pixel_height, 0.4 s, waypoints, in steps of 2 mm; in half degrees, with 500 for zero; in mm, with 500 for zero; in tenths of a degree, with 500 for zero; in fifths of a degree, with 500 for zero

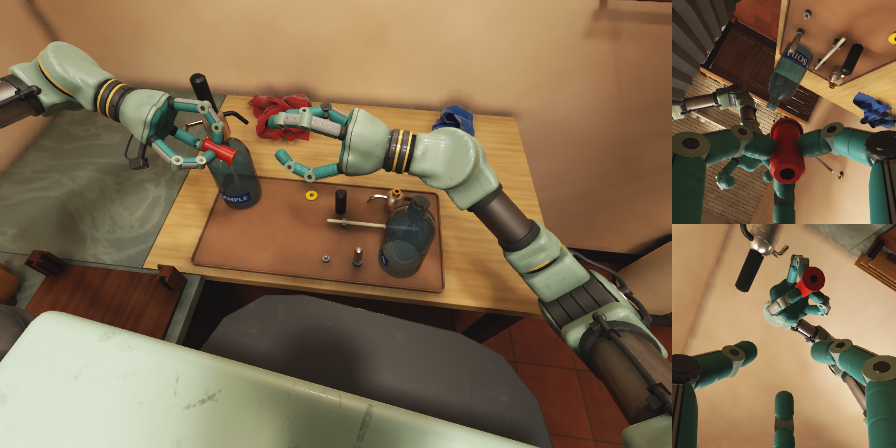R -73 324 369, -97 0 24, -24 0 -97, 53, tips 0 -34 146, 30 17 147, -30 17 147. L -197 391 399, 88 43 -22, -24 78 57, 19, tips 0 20 132, 14 -8 132, -15 -8 132. Base. Head 14 57. Camera 1477, 0 84 54, 100 0 0

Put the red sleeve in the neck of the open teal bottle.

R285131577500500500501t500500500i500500500m500500500 L245123577488500452485t500494497i490505493m509507494 B500500500
